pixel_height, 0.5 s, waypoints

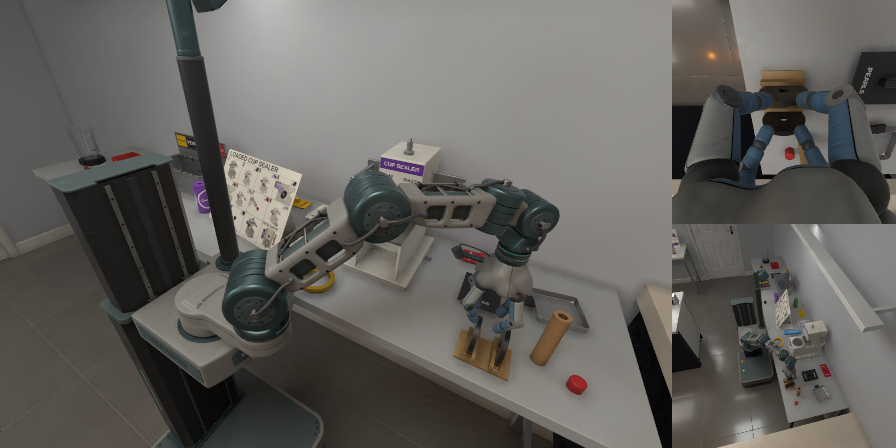R 353 520 477, 0 100 0, 97 0 23, 49, tips 0 -33 157, 35 0 157, 0 35 157, -35 0 157. Base. Camera 647, 1 52 86, 100 -2 0

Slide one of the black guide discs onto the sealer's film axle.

R485320105501500499487t500506500i492500500m500493501r507500501
